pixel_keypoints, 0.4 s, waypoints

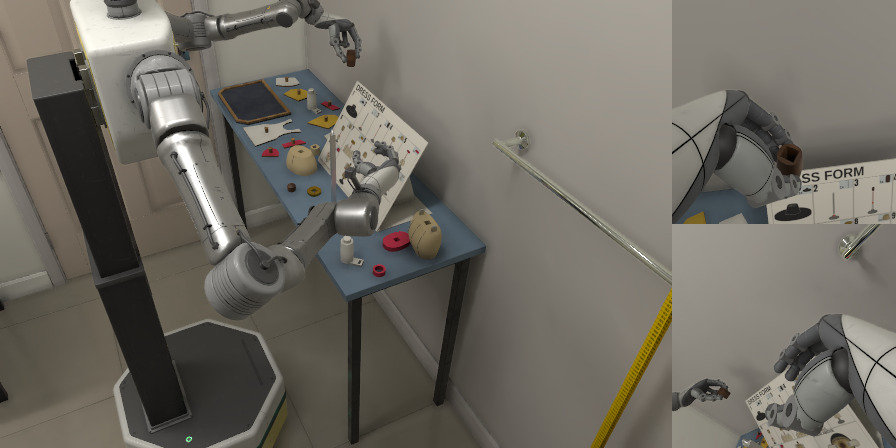R 77 -171 1382, -34 -58 74, 94 -26 22, 37, tips 14 24 134, 26 77 135, 7 77 135, -11 43 71. L 43 -510 1769, 32 92 21, -81 38 -43, 24, tips 15 -29 134, 26 -70 136, 7 -69 135, -11 -47 60. Base. Camera 1916, -1 -77 -64

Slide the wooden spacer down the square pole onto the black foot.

R551430500519395499543386501t500501500i500500500m500500500r500500500 L502207446501271446511271437t502485496i499508498m499507497r500500500 B500500500
